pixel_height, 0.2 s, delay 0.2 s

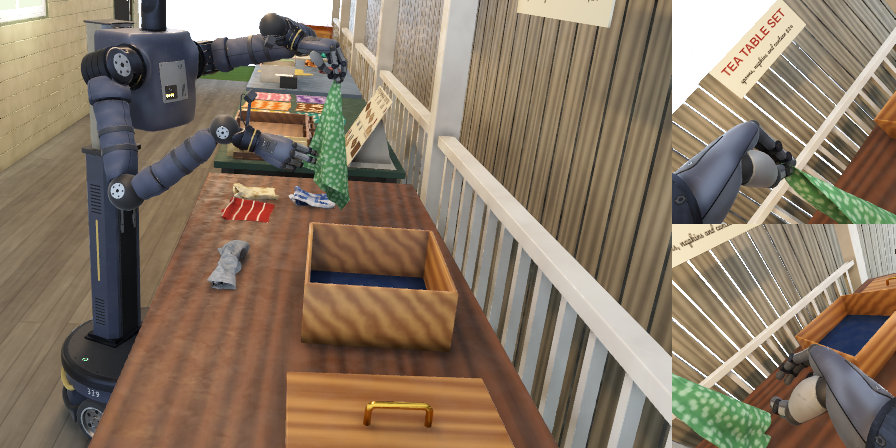R -40 434 1755, 71 37 60, 64 0 -77, 25, tips 15 27 124, 24 67 126, 6 67 125, -10 40 66, -21 39 60. L 25 249 1877, 53 85 1, -81 50 31, 0, tips 13 -42 125, 24 -47 125, 4 -49 126, -10 -43 56, -22 -42 51. Base. Camera 686, 3 33 94, 100 -8 0

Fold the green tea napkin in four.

R297164225505499495501t500500500i500500500m500501500r500500500l500500500 L337077437t504481492i497509497m501510495r500500500l500500500 B500500500
